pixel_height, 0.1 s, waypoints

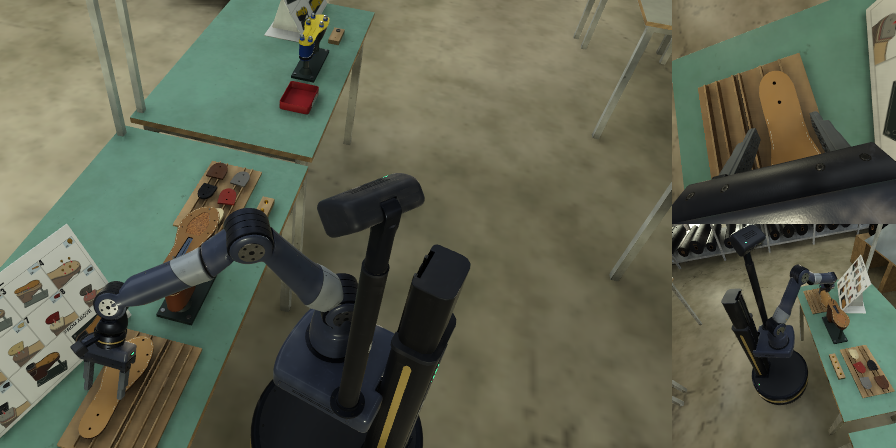R -427 1257 647, -12 86 -49, -97 0 25, 71. Base. Camera 1318, 6 72 69, 100 -8 0

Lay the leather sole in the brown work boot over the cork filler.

R104387062 B500500500
